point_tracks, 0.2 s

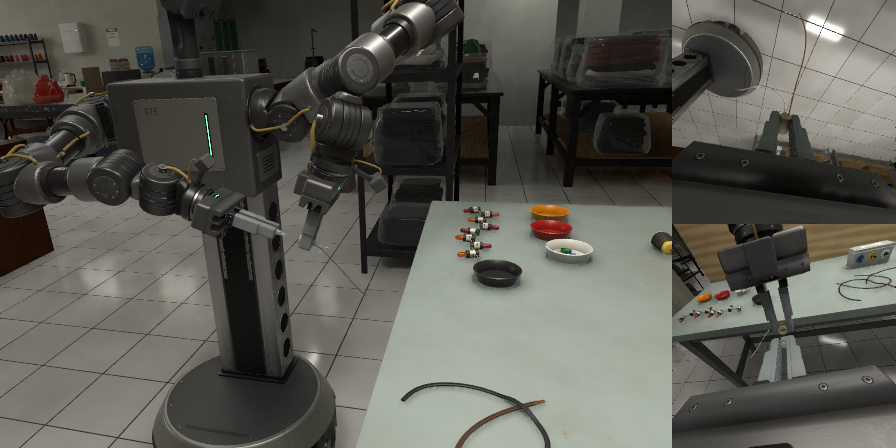R -115 10 883, 94 34 -8, -19 31 -93, 9. L -49 28 878, -29 89 35, -20 30 -93, 15. Camera 424, -5 -94 -33
0: (205.7, 205.2, 0.892)
1: (271.5, 226.0, 0.897)
2: (266.5, 231.2, 0.870)
10: (326.3, 174.9, 0.836)
11: (304.3, 242.6, 0.861)
12: (309.4, 235.9, 0.894)

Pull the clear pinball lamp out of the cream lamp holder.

0: (205.9, 205.2, 0.893)
1: (271.6, 226.2, 0.896)
2: (266.8, 231.1, 0.871)
10: (345.0, 173.6, 0.838)
11: (325.9, 241.4, 0.867)
12: (330.3, 235.8, 0.894)
